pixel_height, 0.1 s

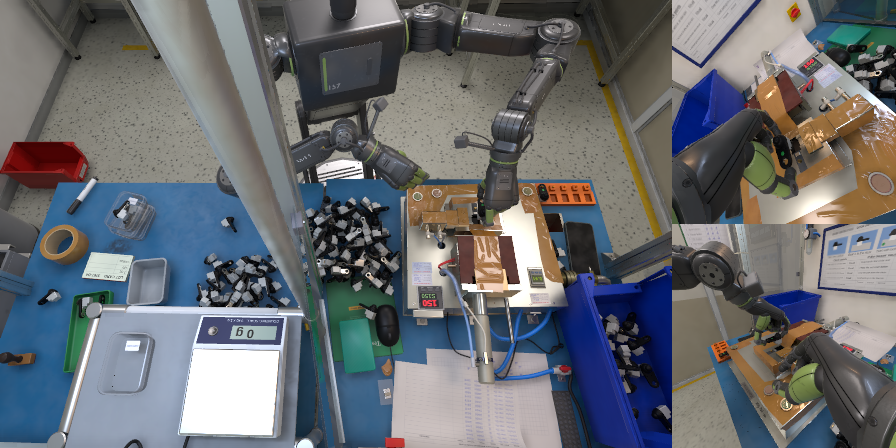R 190 818 511, 67 72 20, 51 -24 -82, 6, tips 15 32 124, 16 62 126, 7 43 74, -10 40 66, -21 39 59. L 339 858 426, 0 100 4, 0 -4 100, 34, tips 15 -13 112, 15 -79 110, 6 -45 64, -10 -42 58, -21 -41 52. Base. Camera 1014, -3 91 41, 100 3 0

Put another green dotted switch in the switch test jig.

R419174182515508503501t500500500i500500500m500500500l500500500 L480209151499500500484t501496500i501504499m500500500r500500500l501500500 B500500500
